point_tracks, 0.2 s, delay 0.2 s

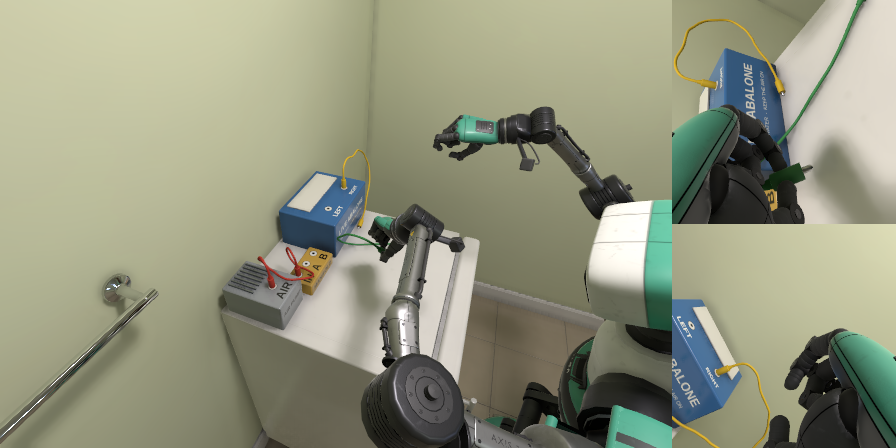R 275 -183 868, -44 29 85, -88 -34 -34, 13, tips 17 27 107, 18 67 108, 7 44 74, -10 40 66, -21 39 60. L 108 74 838, -40 69 60, -9 63 -77, 1, tips 19 -35 106, 19 -58 108, 7 -45 63, -10 -42 56, -22 -42 51. Base. Camera 1553, -1 -78 -63
0: (479.5, 127.2, 0.766)
1: (446.9, 154.6, 0.874)
2: (436.9, 149.3, 0.862)
3: (0.017, 0.027, 0.107)
4: (0.018, 0.067, 0.108)
5: (0.007, 0.044, 0.074)
6: (-0.010, 0.040, 0.066)
7: (-0.021, 0.039, 0.060)
10: (403.9, 219.1, 0.766)
11: (378.7, 255.7, 0.830)
12: (378.6, 249.8, 0.846)
13: (0.019, -0.035, 0.106)
14: (0.019, -0.058, 0.108)
15: (0.007, -0.045, 0.063)
16: (-0.010, -0.042, 0.056)
17: (-0.022, -0.042, 0.051)
base: (0.000, 0.000, 0.000)

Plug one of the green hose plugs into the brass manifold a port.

0: (479.1, 127.2, 0.767)
1: (446.7, 154.6, 0.874)
2: (436.6, 149.2, 0.863)
6: (-0.010, 0.040, 0.065)
10: (383.4, 212.8, 0.784)
11: (348.7, 244.5, 0.833)
12: (348.5, 239.2, 0.849)
13: (0.021, -0.059, 0.090)
14: (0.024, -0.034, 0.090)
